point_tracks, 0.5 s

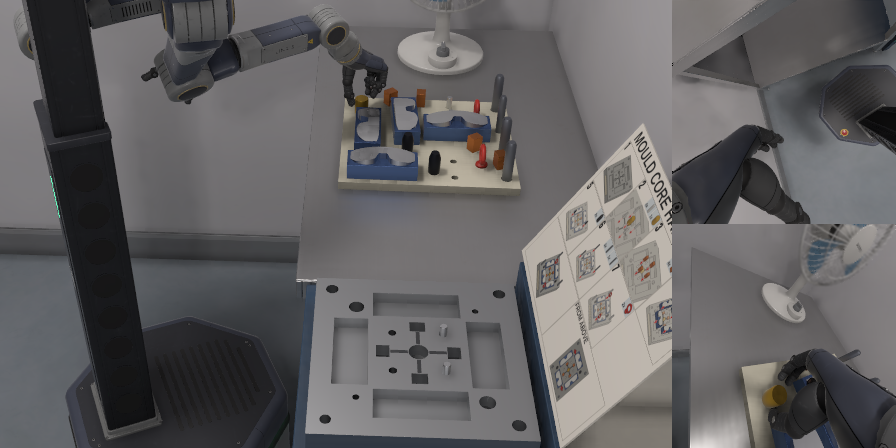R 55 -279 2017, -1 78 62, 73 -42 54, 42, tips 15 19 124, 23 76 125, 7 75 125, -10 40 66, -22 39 59. L -367 -299 2033, -68 65 34, -64 -30 -70, 96, tips 15 12 123, 21 -106 124, 4 -106 125, -13 -107 122, -28 -104 102. Base. Camera 1087, 1 -79 -62
0: (361.8, 44.6, 1.943)
1: (350.1, 99.5, 2.001)
2: (370.5, 89.7, 2.034)
3: (0.015, 0.019, 0.124)
4: (0.023, 0.076, 0.125)
5: (0.007, 0.075, 0.125)
6: (-0.010, 0.040, 0.066)
7: (-0.022, 0.039, 0.059)
10: (201.6, 47.2, 1.991)
11: (146.4, 75.7, 1.992)
12: (187.3, 96.9, 2.074)
13: (0.015, 0.012, 0.123)
14: (0.021, -0.106, 0.124)
15: (0.004, -0.106, 0.125)
16: (-0.013, -0.107, 0.122)
17: (-0.028, -0.104, 0.102)
base: (0.000, 0.000, 0.000)

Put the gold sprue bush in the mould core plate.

0: (361.7, 47.1, 1.946)
1: (351.4, 101.1, 2.007)
2: (368.9, 92.7, 2.035)
3: (0.015, 0.024, 0.124)
4: (0.023, 0.071, 0.125)
5: (0.007, 0.071, 0.125)
7: (-0.021, 0.039, 0.059)
10: (201.6, 47.2, 1.991)
11: (146.3, 75.7, 1.992)
12: (187.3, 96.9, 2.073)
